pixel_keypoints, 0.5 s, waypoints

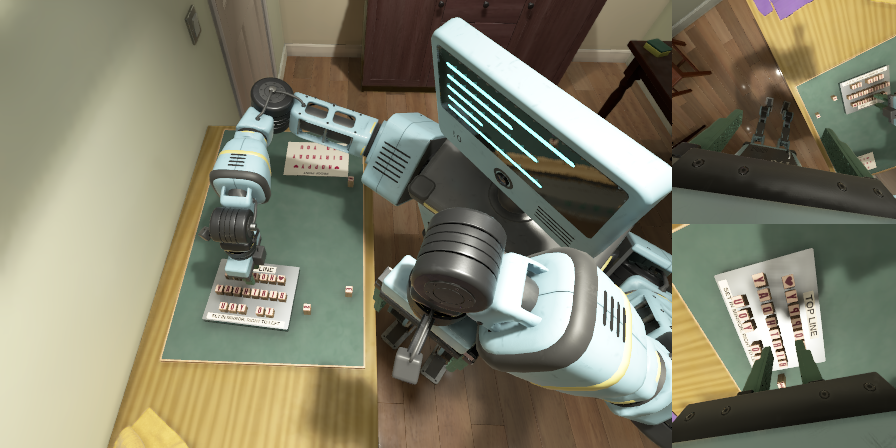R -202 118 904, 0 55 83, 12 -83 55, 31. L 108 144 505, 0 54 84, -74 -57 36, 110. Base. Camera 949, 0 -54 -84

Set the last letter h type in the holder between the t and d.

R423507478428563481433534481 L598608500 B500500500
